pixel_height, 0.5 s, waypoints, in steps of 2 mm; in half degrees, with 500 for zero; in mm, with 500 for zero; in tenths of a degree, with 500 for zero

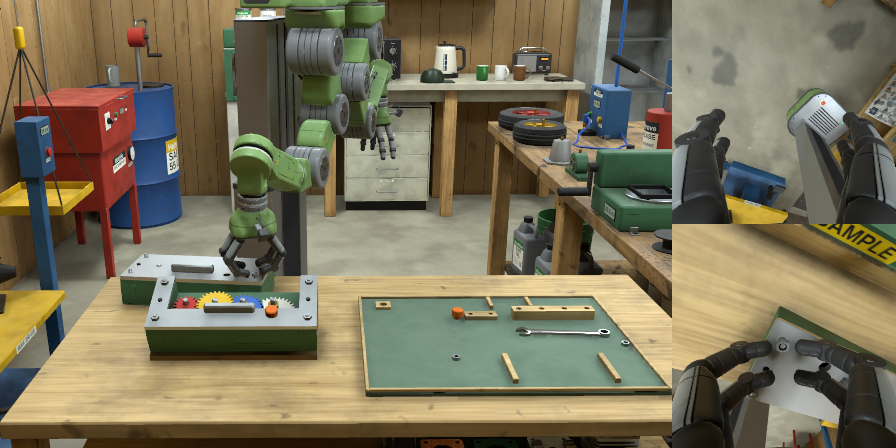R -175 565 1419, -5 99 12, -93 0 -37, 21, tips 18 -19 130, 18 19 131, -18 18 131, -18 -18 130. L 136 519 2381, 0 100 0, 41 0 -91, 126, tips 18 74 147, 18 -74 147, -18 -74 147, -18 74 147. Base. Camera 1498, 0 31 95, 100 0 0

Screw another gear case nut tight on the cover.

R246274466500401500501t500500501i500500500m500500500r500500500 L377150489500500500500 B500500500
